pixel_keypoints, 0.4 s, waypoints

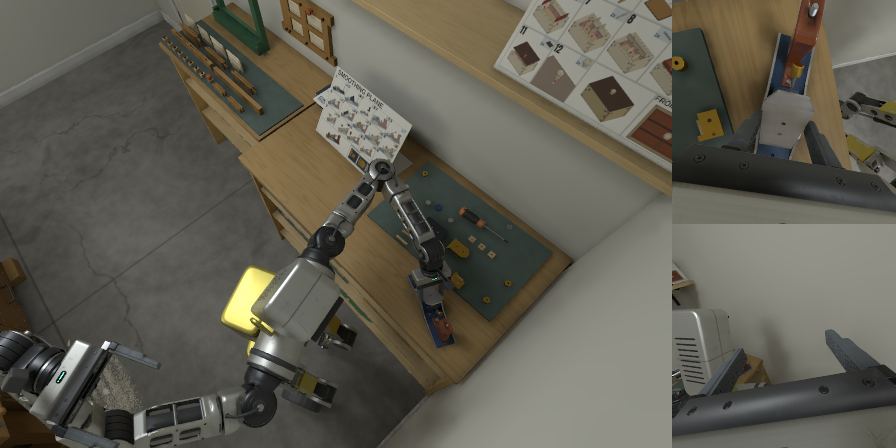R -321 280 601, 93 36 1, -31 82 -48, 110. L 312 231 1255, 16 74 66, -96 27 -7, 59. Base. Camera 1321, -7 -46 -88

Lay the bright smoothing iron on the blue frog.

R225723500319702501272831502 L593568501583609501604600500 B500500500
